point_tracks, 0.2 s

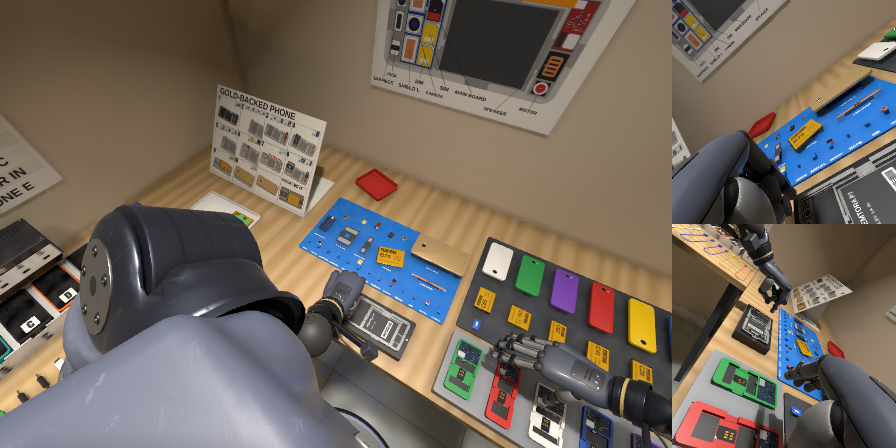R 361 295 569, -19 47 86, -70 -68 22, 96, tips 15 -12 123, 21 106 124, 4 106 125, -13 107 122, -28 104 102. L 49 171 713, 17 33 93, -43 87 -23, 0, tips 21 -44 80, 17 -47 124, 6 -43 75, -10 -40 66, -22 -39 60. Base. Head 51 51. Camera 717, 0 -63 -78
0: (577.2, 373.5, 0.465)
1: (547.0, 399.5, 0.556)
2: (497.0, 351.8, 0.581)
3: (0.015, -0.012, 0.123)
4: (0.021, 0.106, 0.124)
5: (0.004, 0.106, 0.125)
6: (-0.013, 0.107, 0.122)
7: (-0.028, 0.104, 0.102)
10: (348.6, 287.2, 0.601)
11: (353.4, 297.1, 0.710)
12: (356.8, 289.5, 0.715)
13: (0.021, -0.044, 0.080)
14: (0.017, -0.047, 0.124)
15: (0.006, -0.043, 0.075)
16: (-0.010, -0.040, 0.066)
17: (-0.022, -0.039, 0.060)
base: (0.000, 0.000, 0.000)
head: (0.898, 0.891)

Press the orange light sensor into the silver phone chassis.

0: (577.1, 373.4, 0.465)
1: (547.0, 399.5, 0.556)
2: (496.9, 351.7, 0.581)
10: (349.6, 288.2, 0.608)
11: (354.3, 297.9, 0.717)
12: (357.6, 290.3, 0.722)
14: (0.018, -0.048, 0.125)
17: (-0.022, -0.038, 0.060)
head: (0.896, 0.891)
